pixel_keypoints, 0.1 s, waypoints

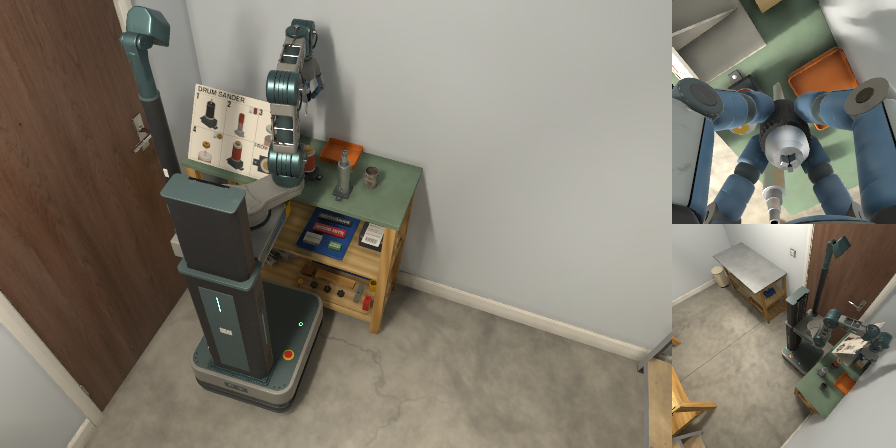R -110 -476 1909, -1 59 81, 99 10 -6, 29, tips 0 -23 156, 23 0 156, 0 24 157, -25 0 157. Base. Camera 1449, 3 -65 -76

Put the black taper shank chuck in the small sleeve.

R488282466485322469494326465t500522489i470501482m498466480r533501480 B500500500
